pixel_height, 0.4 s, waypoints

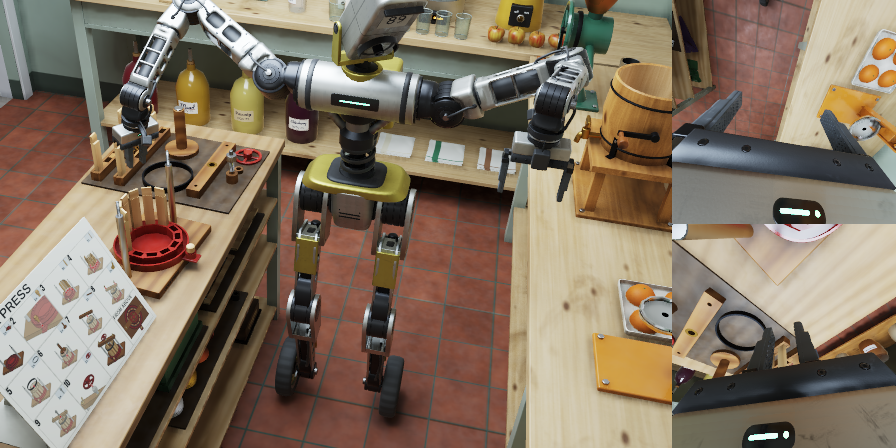R -481 1088 1704, -12 98 13, -73 0 -69, 28. L 450 847 1280, 0 100 0, 98 0 -21, 110. Base. Camera 1273, 3 60 80, 100 -5 0

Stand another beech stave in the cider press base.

R135159185500500500500 L530188427500500500500 B426500499
